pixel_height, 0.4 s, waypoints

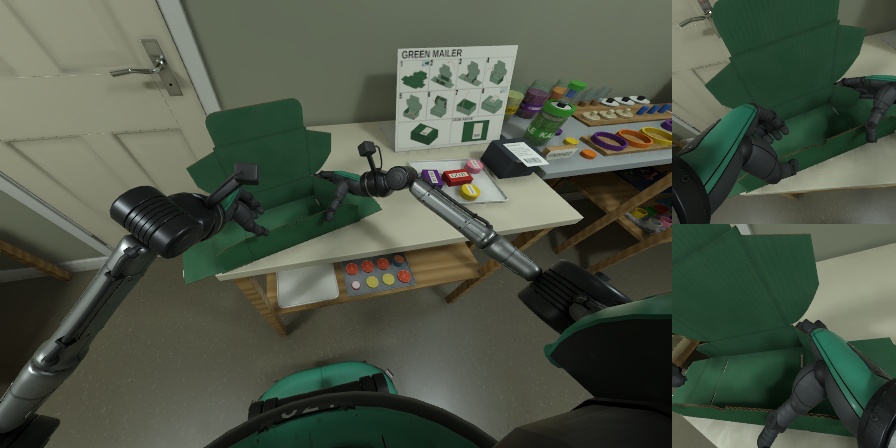R -39 425 400, -77 56 -33, -29 16 95, 96, tips 15 -37 106, 21 130 107, 4 130 108, -13 131 105, -31 125 83. L -146 365 284, 37 91 19, 44 1 -90, 40, tips 15 -20 124, 21 -76 125, 4 -75 125, -13 -75 122, -27 -77 110. Base. Head -11 45. Camera 477, 2 79 61, 100 -3 0

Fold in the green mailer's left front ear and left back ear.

R316201047501500500500t496502501i500500501m500499500r500501500l500500500 L225227110513482487514t500509500i500492500m500492500r500492500l500492500 B500500500
